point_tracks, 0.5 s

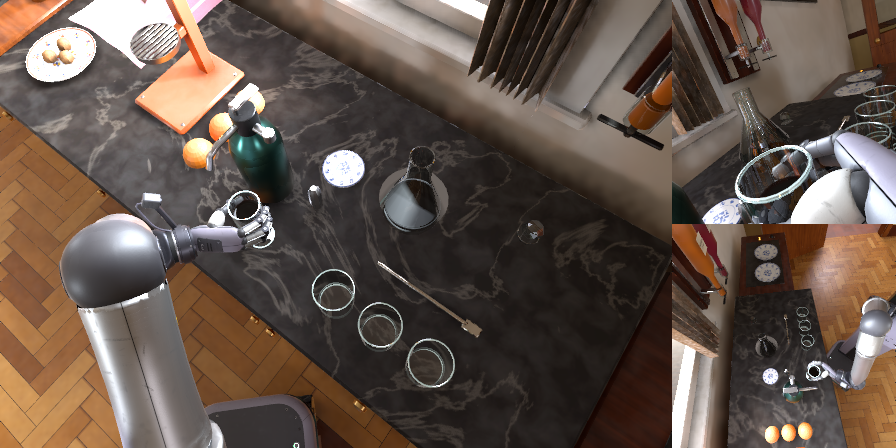R -148 -29 769, 46 -63 63, 88 39 -25, 43, tips 13 10 104, 18 65 105, 3 67 105, -10 69 102. Camera 830, -6 -39 -92
0: (207.2, 252.5, 0.694)
1: (236.3, 199.8, 0.777)
2: (266.0, 213.5, 0.761)
3: (0.013, 0.010, 0.104)
4: (0.018, 0.065, 0.105)
5: (0.003, 0.067, 0.105)
6: (-0.010, 0.069, 0.102)

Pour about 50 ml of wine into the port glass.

0: (293.4, 230.6, 0.651)
1: (319.8, 189.0, 0.745)
2: (344.5, 199.9, 0.731)
3: (0.014, 0.029, 0.102)
4: (0.017, 0.053, 0.103)
5: (0.003, 0.058, 0.103)
6: (-0.010, 0.068, 0.102)
